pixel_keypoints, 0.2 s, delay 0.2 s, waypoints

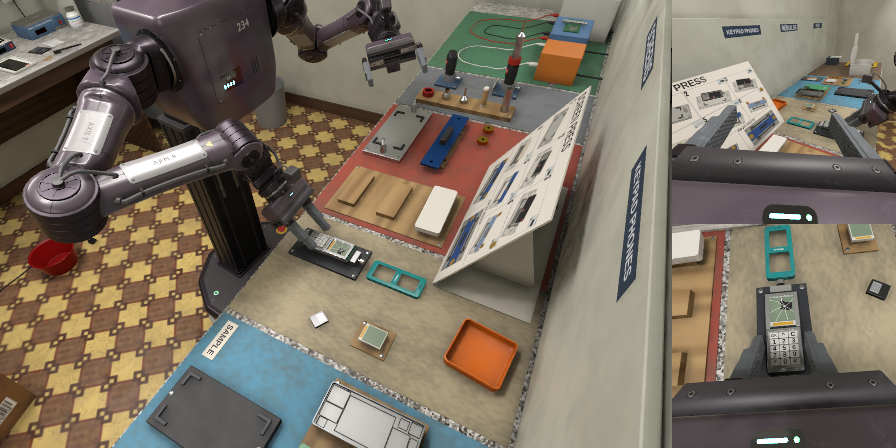R -40 23 888, 63 72 30, -48 66 -57, 48. L 136 -336 915, 6 77 -63, -97 20 15, 110. Base. Camera 712, -6 -68 -73

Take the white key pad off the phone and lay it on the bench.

R444454502488500502473531502 L552235500531285500588263500 B500500500
